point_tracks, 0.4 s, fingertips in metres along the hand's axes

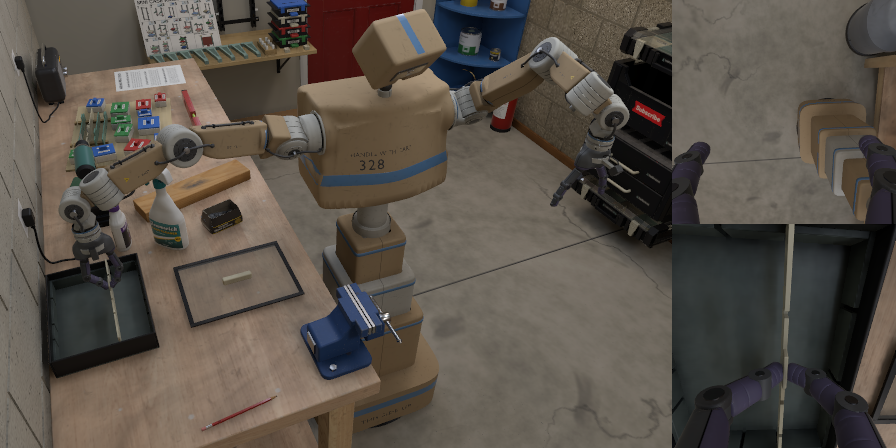R -571 149 1388, 8 82 57, 91 -29 29, 0, tips 0 -7 145, 0 7 146. L 617 -72 1406, -2 77 63, -93 22 -30, 126, tips 0 75 146, 0 -74 147. Base. Camera 1965, 2 -78 -63
0: (91.7, 244.3, 1.320)
1: (103.3, 283.8, 1.385)
2: (111.6, 281.2, 1.391)
3 thumb: (0.000, -0.007, 0.145)
4 index: (0.000, 0.007, 0.146)
10: (592.9, 154.3, 1.330)
11: (554.6, 200.4, 1.384)
12: (600.4, 188.8, 1.428)
13 thumb: (0.000, 0.075, 0.146)
14 index: (0.000, -0.074, 0.147)
base: (0.000, 0.000, 0.000)

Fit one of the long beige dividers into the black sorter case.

0: (92.7, 244.5, 1.321)
1: (103.9, 284.0, 1.386)
2: (112.1, 281.5, 1.392)
3 thumb: (0.000, 0.014, 0.134)
4 index: (0.000, -0.027, 0.124)
10: (592.9, 154.2, 1.330)
11: (554.6, 200.3, 1.384)
12: (600.4, 188.8, 1.428)
